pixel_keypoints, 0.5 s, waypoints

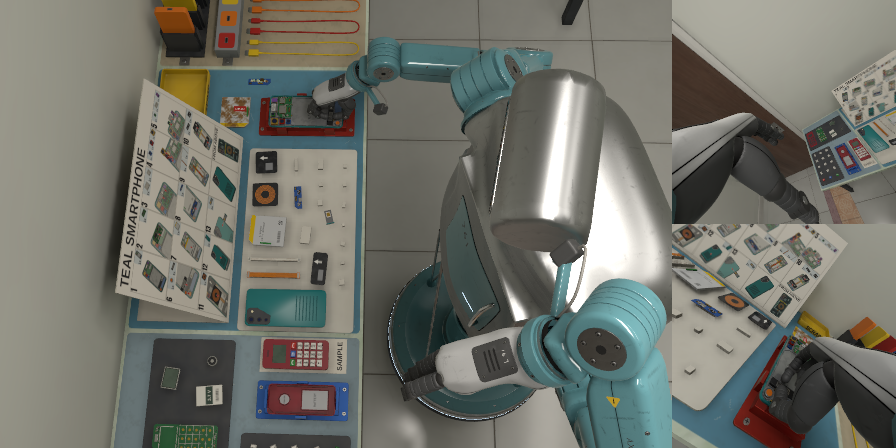R -13 -235 1604, -1 43 90, -100 -7 2, 1, tips 18 35 106, 18 58 108, 6 44 65. L 140 161 798, 4 31 95, 97 -24 4, 96, tips 15 12 123, 21 -106 124, 4 -106 125. Base. Camera 2296, -4 -32 -95

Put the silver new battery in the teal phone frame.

R494286490499336491487336491t500499500i500501500m500499508 L641692500674696500574734500 B500500500
